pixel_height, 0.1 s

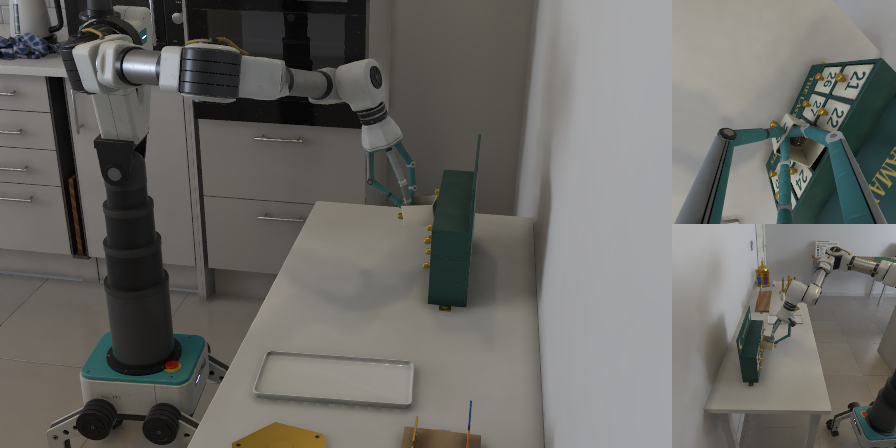R 152 740 1680, 35 94 -1, 90 -34 -28, 0, tips 0 -5 197, 2 4 198, -4 4 198. Base. Camera 879, 0 42 91, 100 0 0

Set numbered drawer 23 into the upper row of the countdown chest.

R408202144502497509578t500538480i452470464m547471465 B500500500
